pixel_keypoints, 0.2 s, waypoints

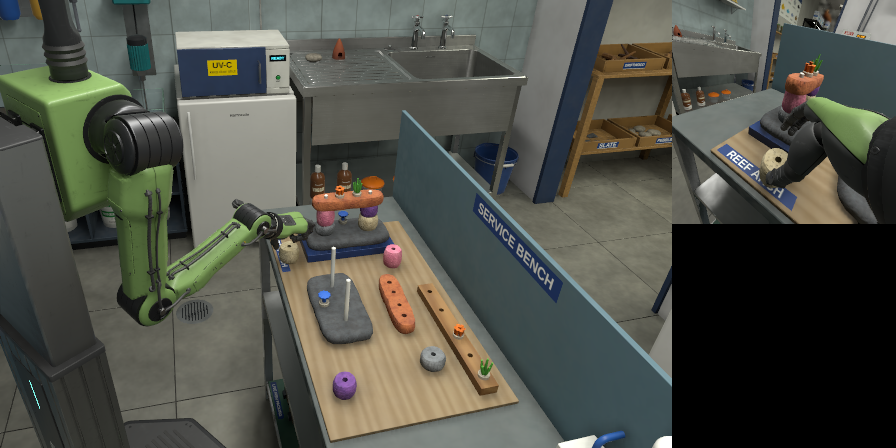R -120 38 1463, -4 52 85, 84 -44 31, 70, tips 15 4 125, 24 89 125, 6 89 126, -10 40 66. Base. Camera 1767, 4 -84 -54

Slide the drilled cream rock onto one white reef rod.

R452497510441543511465523507t499507500i500491500m500491500r500500500 B500500500
